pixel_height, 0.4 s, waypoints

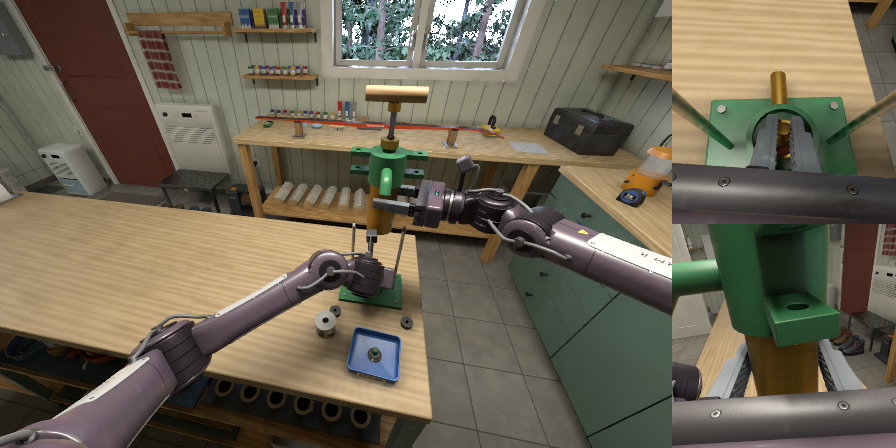R 99 283 472, -93 5 37, 37 0 93, 58. L 100 524 473, 22 70 68, 95 0 -30, 10. Base. Camera 589, 0 60 80, 100 0 0

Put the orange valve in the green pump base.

R382192314501500502490 L372272063499500500520 B500500500
